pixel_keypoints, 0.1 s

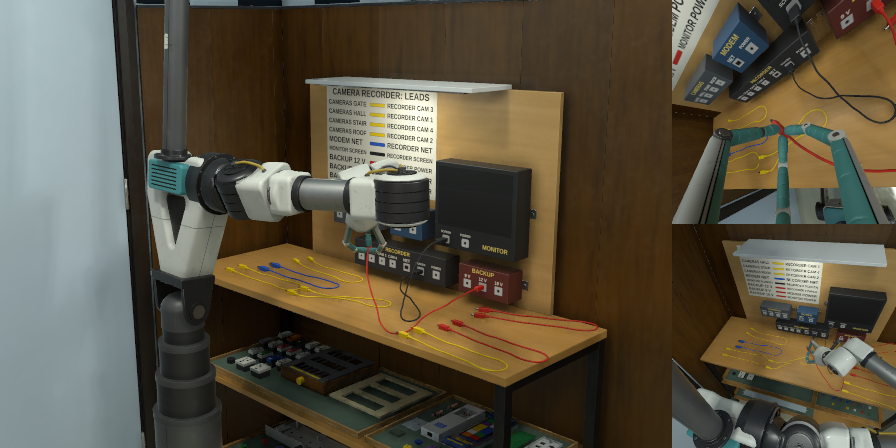R 82 64 2175, 12 53 84, -11 85 -52, 7, tips 0 -14 200, 8 3 199, -7 2 198. Base. Camera 717, -1 -97 -23

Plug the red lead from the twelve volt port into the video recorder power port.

R538500502549532498548541501t500501500i491499498m509499497 B500500500
